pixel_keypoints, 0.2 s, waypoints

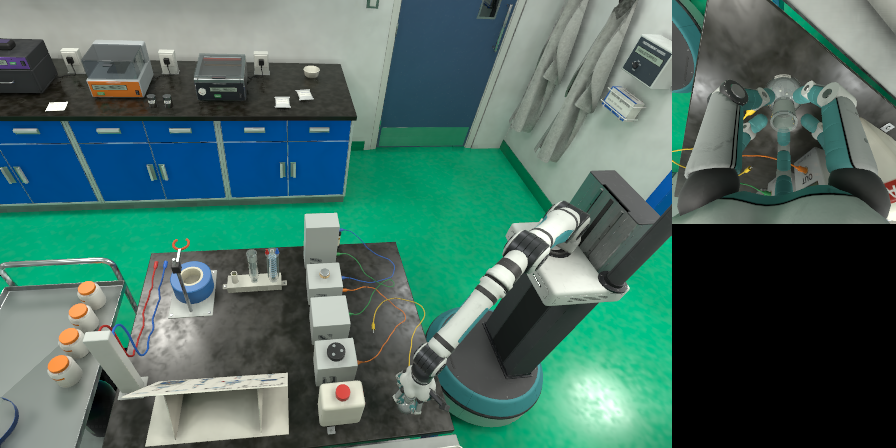R 235 543 1247, -7 70 71, -97 -22 12, 46, tips 0 -31 146, 30 -10 147, 18 25 147, -18 25 147, -29 -10 146. Base. Camera 1330, 8 -70 -71

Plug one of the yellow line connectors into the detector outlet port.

R582729494585758494562749495t500500500i499500500m500500500r500500500l500500500 B500500500
